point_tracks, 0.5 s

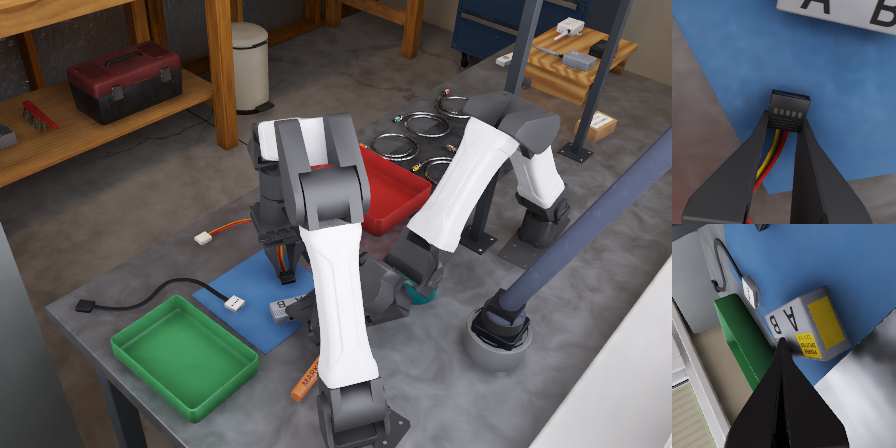R -71 135 1020, -88 29 36, 45 72 52, 0. L -88 81 1102, -5 75 66, -94 19 -29, 23. Camera 784, 5 -77 -64
0: (358.0, 287.9, 0.977)
1: (287.7, 303.1, 1.015)
2: (293.8, 311.3, 1.026)
10: (284.0, 217.1, 1.024)
11: (272.3, 272.4, 1.096)
12: (296.0, 267.1, 1.109)

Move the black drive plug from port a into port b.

0: (358.1, 288.0, 0.977)
1: (287.8, 303.1, 1.015)
2: (293.8, 311.3, 1.026)
10: (273.1, 226.7, 1.002)
11: (268.3, 289.7, 1.060)
12: (287.1, 285.3, 1.070)
